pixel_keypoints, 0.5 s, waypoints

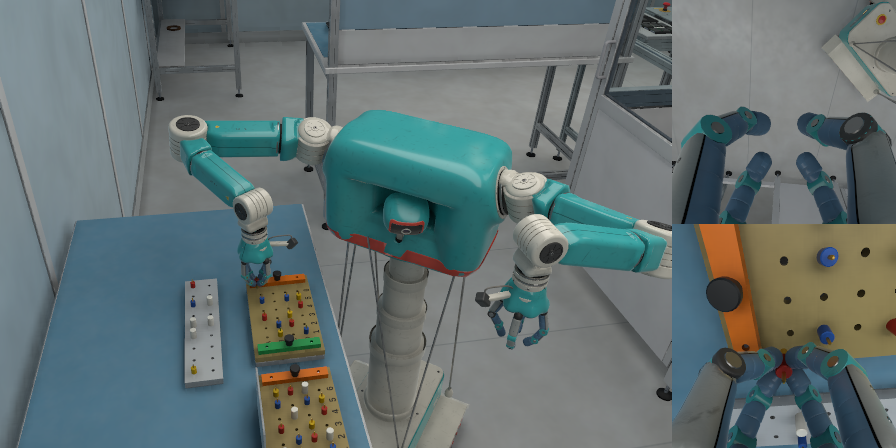R -194 135 1516, -3 82 57, -63 42 -65, 8, tips 0 -11 123, 11 0 123, 0 10 124, -11 0 124. L 330 205 1146, -4 83 56, -89 -28 36, 32, tips 0 22 123, 22 0 123, 0 -23 124, -23 0 123. Base. Camera 1045, 4 -83 -56

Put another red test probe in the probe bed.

R434524503439580501433585504t500505498i495500497m500493497r507500497 L690589500661656501691672499t500500500i500500500m500500500r500500500 B500500500
